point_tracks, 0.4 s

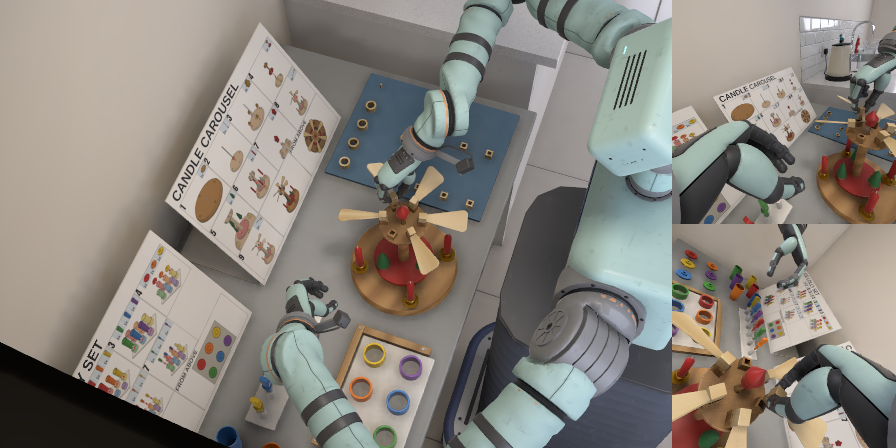R 103 -49 1610, 4 47 88, -91 39 -16, 0, tips 13 31 104, 13 51 105, 6 37 54. L -16 121 1502, 56 2 83, 59 69 -42, 16, tips 13 -25 105, 18 -54 105, 3 -53 105. Base. Camera 2453, -8 -46 -89
0: (394.2, 159.0, 1.504)
1: (398.5, 193.0, 1.612)
2: (388.0, 197.4, 1.609)
3: (0.013, 0.031, 0.104)
4: (0.013, 0.051, 0.105)
5: (0.006, 0.037, 0.054)
10: (281.2, 299.8, 1.402)
11: (331.8, 304.6, 1.495)
12: (318.9, 288.6, 1.510)
13: (0.013, -0.025, 0.105)
14: (0.018, -0.054, 0.105)
15: (0.003, -0.053, 0.105)
base: (0.000, 0.000, 0.000)

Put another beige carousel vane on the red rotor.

0: (395.3, 159.1, 1.506)
1: (399.3, 192.4, 1.614)
2: (388.9, 196.8, 1.611)
3: (0.014, 0.041, 0.101)
4: (0.014, 0.043, 0.102)
5: (0.006, 0.037, 0.053)
10: (281.2, 299.9, 1.402)
11: (331.9, 304.7, 1.494)
12: (318.9, 288.5, 1.510)
14: (0.018, -0.053, 0.106)
